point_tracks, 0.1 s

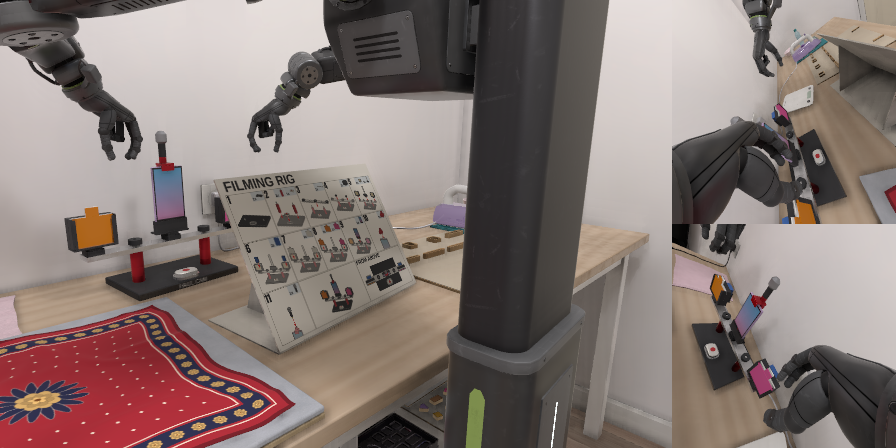R -168 -184 1076, 0 97 23, -97 -5 24, 36, tips 13 15 105, 20 64 105, 5 63 106, -9 34 55, -18 34 49. L -403 -132 838, 0 98 19, -45 17 -88, 28, tips 13 -19 105, 20 -59 105, 5 -60 105, -8 -34 55, -18 -33 50. Base. Camera 356, 1 -98 -22
0: (263.5, 94.8, 1.048)
1: (276.3, 146.7, 1.069)
2: (254.6, 146.4, 1.082)
3: (0.013, 0.015, 0.105)
4: (0.020, 0.064, 0.105)
5: (0.005, 0.063, 0.106)
6: (-0.009, 0.034, 0.055)
7: (-0.018, 0.034, 0.049)
10: (113.8, 86.2, 0.815)
11: (108.9, 153.2, 0.817)
12: (131.0, 152.3, 0.859)
13: (0.013, -0.019, 0.105)
14: (0.020, -0.059, 0.105)
15: (0.005, -0.060, 0.105)
16: (-0.008, -0.034, 0.055)
17: (-0.018, -0.033, 0.050)
base: (0.000, 0.000, 0.000)

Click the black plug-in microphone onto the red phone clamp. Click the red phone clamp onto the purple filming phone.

0: (263.0, 95.1, 1.049)
1: (275.8, 147.0, 1.070)
2: (254.1, 146.6, 1.083)
3: (0.013, 0.014, 0.104)
4: (0.020, 0.063, 0.105)
5: (0.005, 0.064, 0.105)
7: (-0.018, 0.034, 0.048)
10: (113.7, 86.3, 0.815)
11: (108.7, 153.3, 0.817)
12: (130.8, 152.4, 0.859)
13: (0.013, -0.020, 0.105)
14: (0.020, -0.060, 0.106)
16: (-0.008, -0.033, 0.055)
